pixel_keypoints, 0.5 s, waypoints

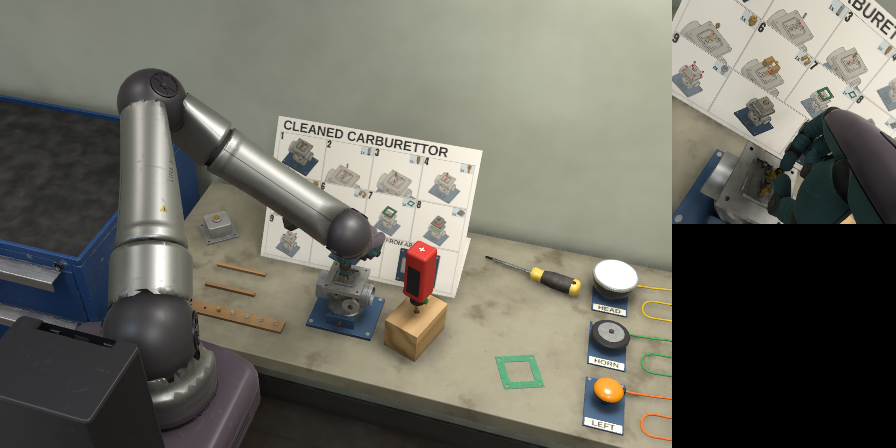R 25 78 1393, -6 70 72, 30 -67 68, 0, tips 18 36 106, 19 54 108, 7 44 65, -10 41 58, -22 41 53. Base. Camera 1097, 0 -76 -65

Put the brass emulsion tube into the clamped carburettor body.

R517497502511570501515556503t500504498i501497498m500500500r500500500l501499501 B500500500
